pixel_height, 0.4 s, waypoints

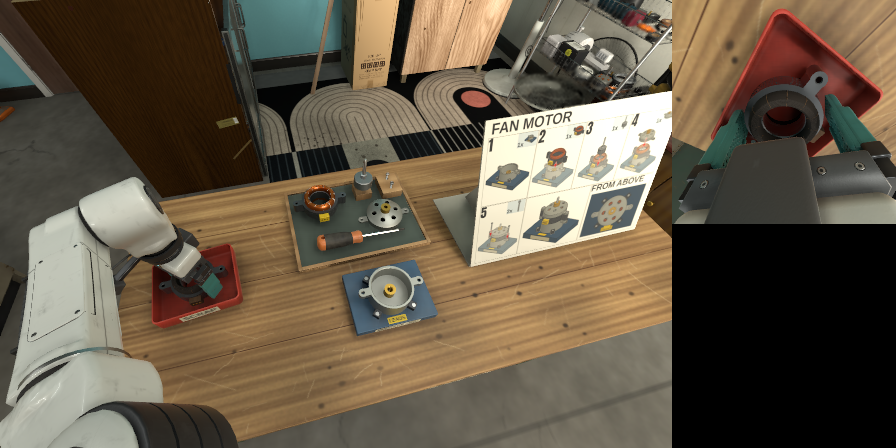R -283 543 238, 0 100 0, 90 0 -44, 94. Base. Head -12 56. Camera 576, 0 83 56, 100 0 0

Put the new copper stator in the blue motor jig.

R189258096 B500500500 E500500
